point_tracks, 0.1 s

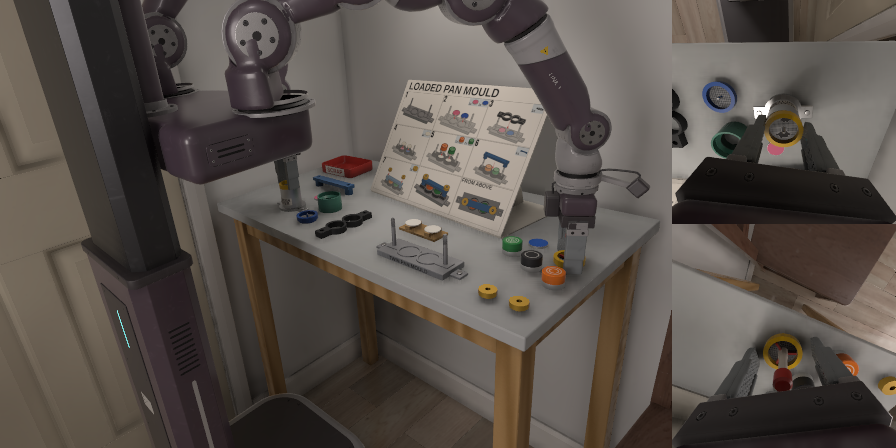R 406 54 855, 10 91 40, -28 41 -87, 72. L -120 -107 1235, 11 91 40, -49 -30 82, 50. Base. Camera 449, -10 -91 -40
0: (575.1, 189.3, 0.807)
1: (565.1, 242.3, 0.895)
2: (572.3, 267.1, 0.815)
10: (279.9, 133.5, 1.187)
11: (281.7, 177.3, 1.264)
12: (293.2, 183.7, 1.207)
base: (0.000, 0.000, 0.000)

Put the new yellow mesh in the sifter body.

0: (574.7, 189.0, 0.807)
1: (564.8, 242.1, 0.895)
2: (572.0, 266.8, 0.815)
10: (279.9, 133.4, 1.187)
11: (282.0, 177.4, 1.262)
12: (292.8, 183.4, 1.209)
